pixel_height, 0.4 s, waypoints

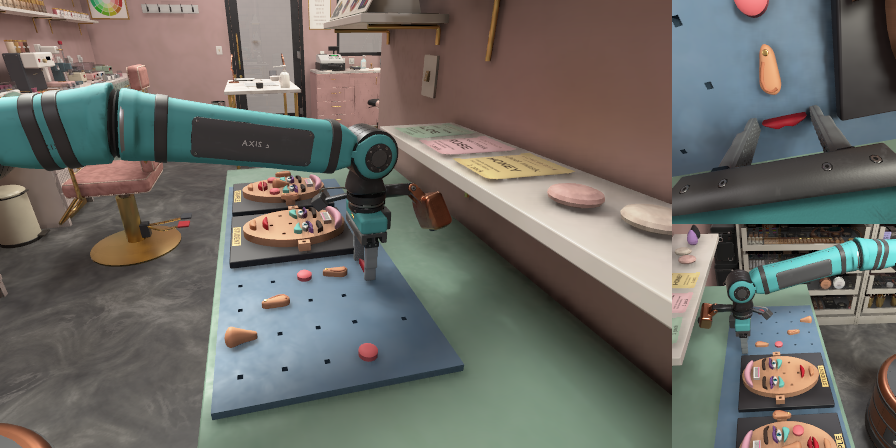R 53 391 630, 0 100 0, -22 0 97, 64. Camera 418, 0 43 90, 100 1 0

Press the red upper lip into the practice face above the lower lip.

R363263026500500500479
